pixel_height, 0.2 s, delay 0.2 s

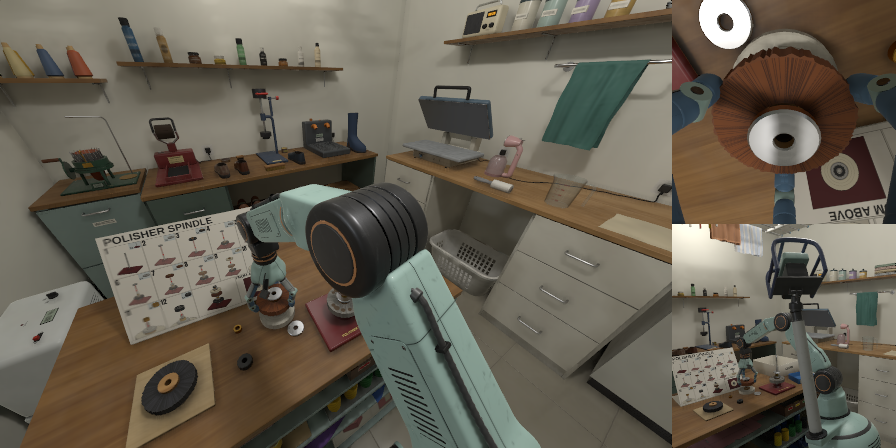R -179 533 434, 1 100 -1, -94 1 34, 94, tips 0 -55 146, 47 28 146, -48 28 146. Base. Camera 613, 0 54 84, 100 0 0

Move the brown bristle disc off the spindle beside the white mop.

R275302058499500500485t500540490i450470478m552472479 B500500500
